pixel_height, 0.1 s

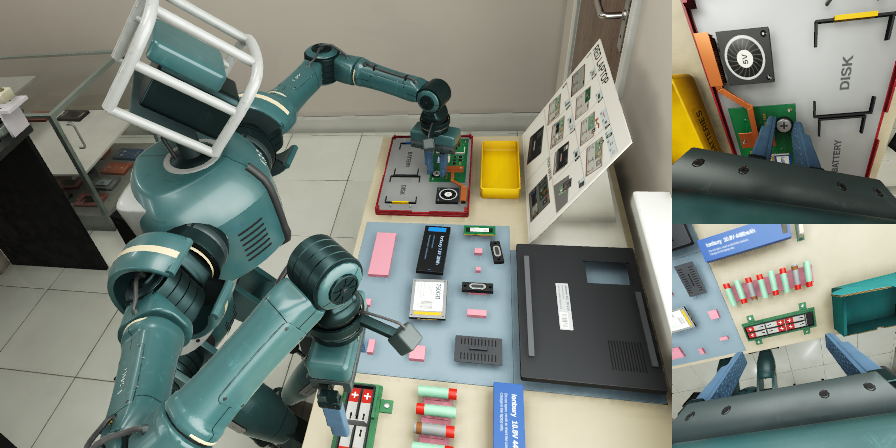R -74 612 390, -1 100 0, -21 0 -98, 110. L 129 840 1120, 0 100 0, -86 0 51, 24. Base. Camera 866, -10 66 75, 99 15 0

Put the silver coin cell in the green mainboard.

R349382254 L436168030500500500499 B500500500
